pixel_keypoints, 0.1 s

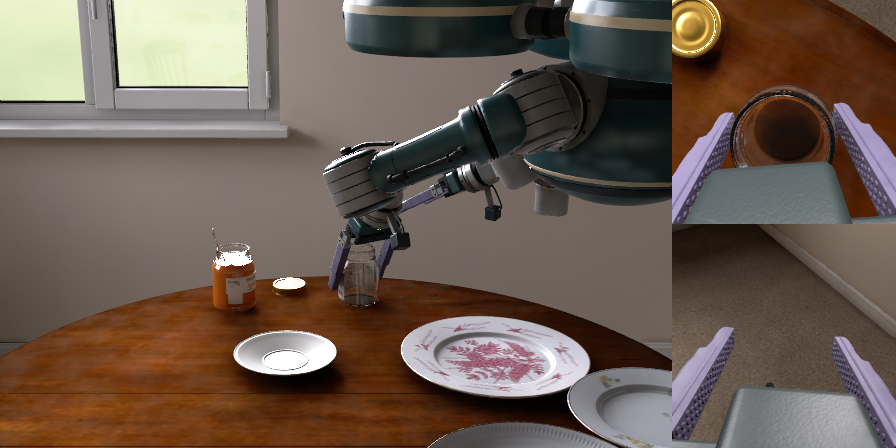R 158 -42 1716, -66 33 67, 64 -22 74, 80. L 36 93 1495, -23 77 60, 85 -14 50, 80. Camera 560, 0 -96 -29

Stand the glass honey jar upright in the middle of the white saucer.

R623434500 L537499500534574493505583507
